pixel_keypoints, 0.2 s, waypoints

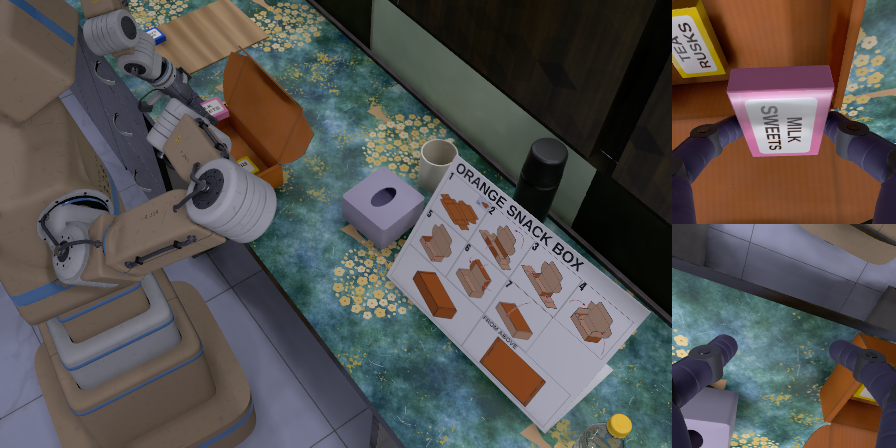R -189 -9 1312, 9 51 86, -79 -48 37, 63, tips 0 -40 146, 0 39 147. L -284 -248 1521, 40 32 86, -54 -68 50, 49, tips 0 33 146, 0 -33 146. Base. Camera 2006, 0 -60 -80

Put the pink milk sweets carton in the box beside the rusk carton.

R384440500417510499382475500t500500500i500500500 L342304498370332496381354500t500492499i500512498 B500500500
